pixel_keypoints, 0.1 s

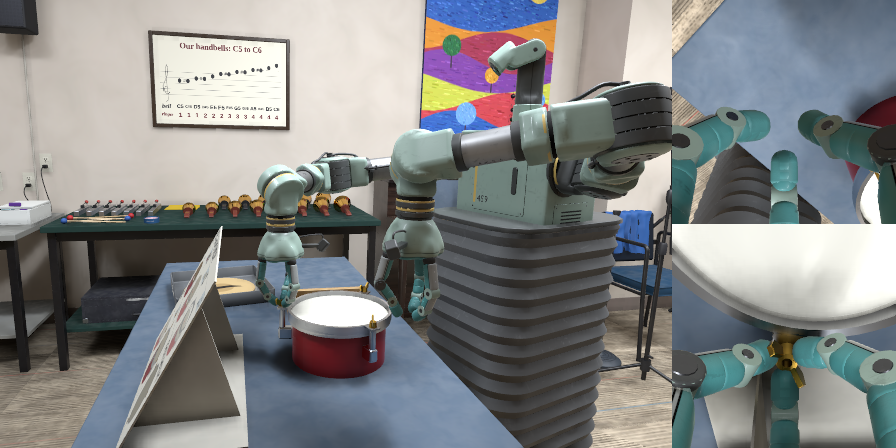R -117 160 988, -2 98 18, -32 16 -93, 10, tips 0 -13 145, 13 7 146, -10 6 145. L 119 136 751, -2 98 18, -100 -2 -3, 21, tips 0 19 147, 16 -9 146, -17 -9 147. Base. Camera 462, 2 -98 -18

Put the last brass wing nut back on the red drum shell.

R444528500450606503441614498t500498500i502502500m497502500 L576516500t500500500i500500500m500499501 B500500500
